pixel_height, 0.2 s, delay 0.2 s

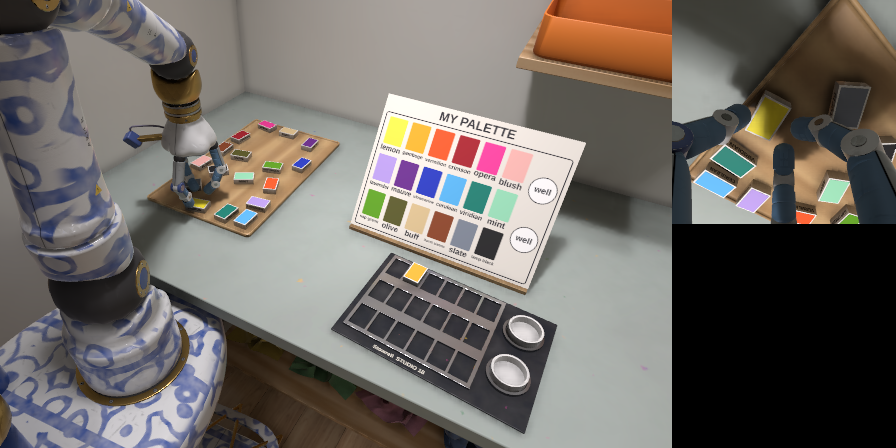R -241 499 691, 0 100 1, 25 -1 97, 29, tips 0 -38 147, 13 7 147, -13 7 147. Base. Camera 540, 2 64 77, 100 -4 0

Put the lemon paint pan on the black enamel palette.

R201194024500500500501t500499501i499500500m501500500
